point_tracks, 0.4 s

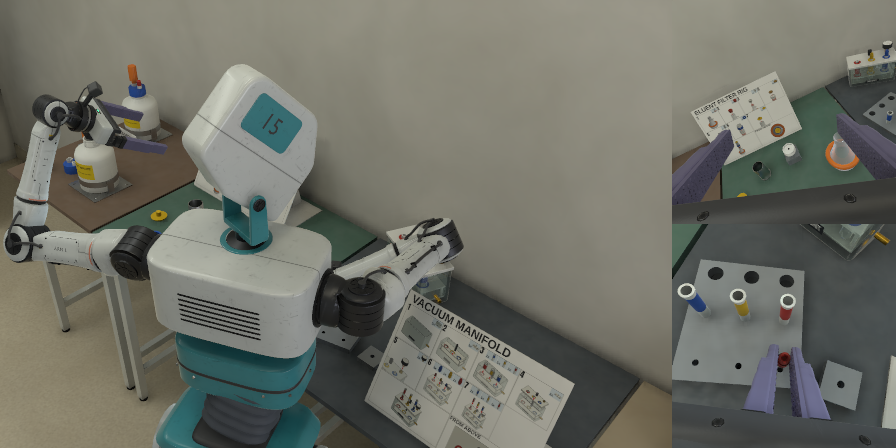R 25 256 1939, 26 41 87, 86 31 -41, 15. L -458 -225 1842, 64 9 77, 55 64 -53, 128. Base. Camera 1416, 2 -81 -59
0: (332.1, 308.1, 1.834)
1: (338.8, 320.2, 1.946)
2: (350.4, 325.1, 1.932)
10: (105.0, 121.8, 1.750)
11: (160.7, 149.0, 1.803)
12: (135.4, 114.0, 1.882)
base: (0.000, 0.000, 0.000)

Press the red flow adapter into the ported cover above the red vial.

0: (344.2, 271.6, 1.818)
1: (351.1, 286.5, 1.928)
2: (358.3, 289.0, 1.920)
10: (105.0, 121.8, 1.751)
11: (160.7, 149.1, 1.803)
12: (135.4, 114.1, 1.882)
